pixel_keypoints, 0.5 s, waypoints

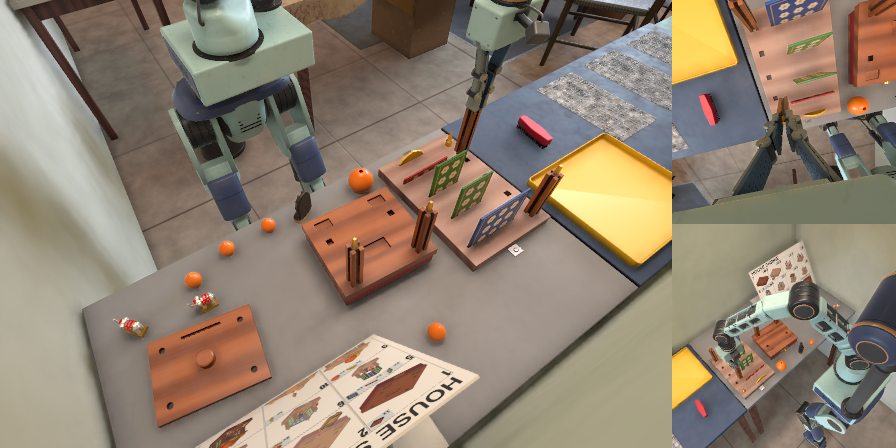R 276 -244 717, 4 58 81, -84 46 -28, 7. Base. Camera 629, -4 -58 -81

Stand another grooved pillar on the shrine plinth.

R587254407581344419572350422
